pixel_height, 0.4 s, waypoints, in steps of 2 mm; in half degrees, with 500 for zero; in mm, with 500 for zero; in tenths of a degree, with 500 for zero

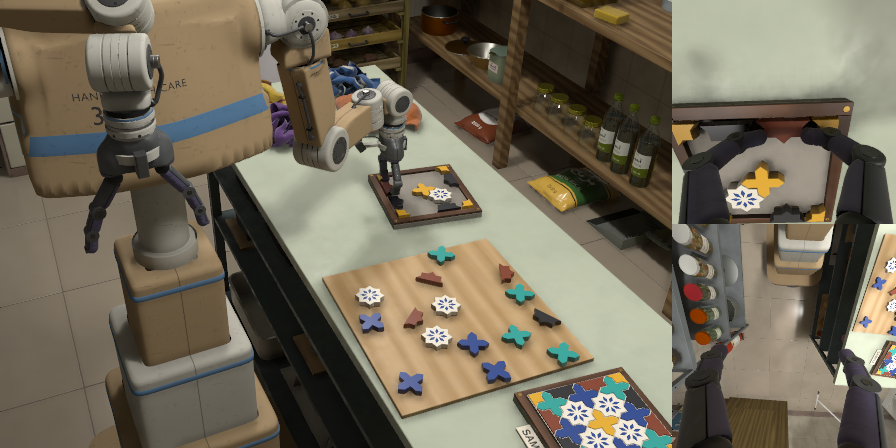R -247 604 843, 0 100 0, 91 0 41, 126, tips 0 -74 146, 0 74 147. L 128 1020 1594, 0 100 0, -25 0 97, 35, tips 0 26 130, 0 -26 131. Base. Camera 1843, 0 58 82, 100 0 0

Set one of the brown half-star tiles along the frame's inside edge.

R147228619 L388188411500500500499t500501500i500499500 B500500500
